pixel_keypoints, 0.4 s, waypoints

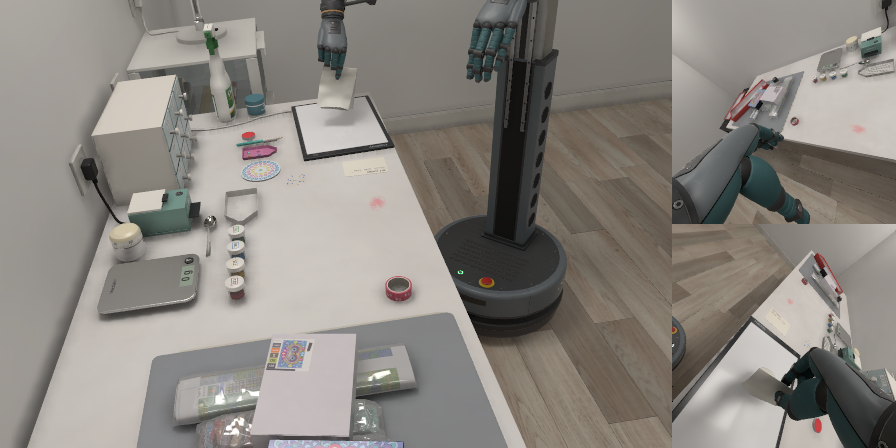R 3 -405 1570, -5 76 65, 7 65 -75, 0, tips 15 41 123, 16 56 125, 7 45 63, -10 43 56, -22 42 51. L 284 -301 1092, 9 81 58, 61 -50 61, 96, tips 15 12 123, 21 -106 124, 4 -106 125, -13 -107 122, -28 -104 102. Camera 1459, -9 -81 -58

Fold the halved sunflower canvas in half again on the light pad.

R503209500500270501500276501t501508497i502491496m500499500r500500500l501499500 L654160500
